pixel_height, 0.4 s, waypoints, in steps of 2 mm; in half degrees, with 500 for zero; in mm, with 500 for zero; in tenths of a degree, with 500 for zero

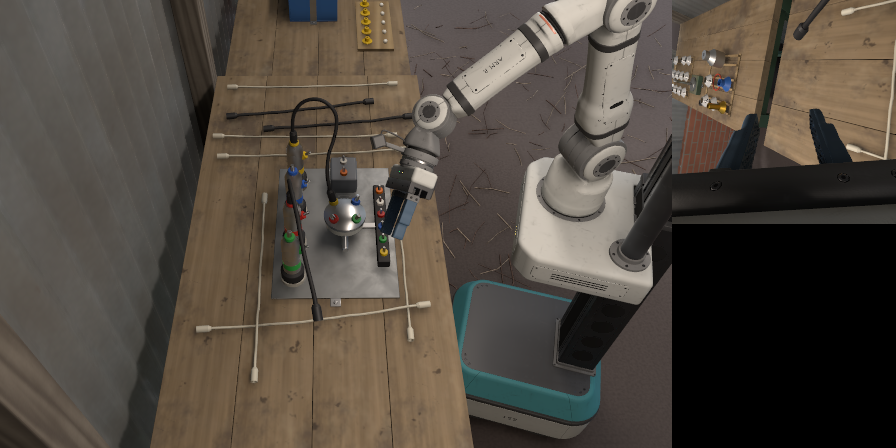R 108 887 709, -34 63 -70, -29 64 71, 47. Base. Camera 2057, 0 77 63, 100 0 0

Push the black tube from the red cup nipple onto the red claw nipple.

R329289544461539492500 B500500500
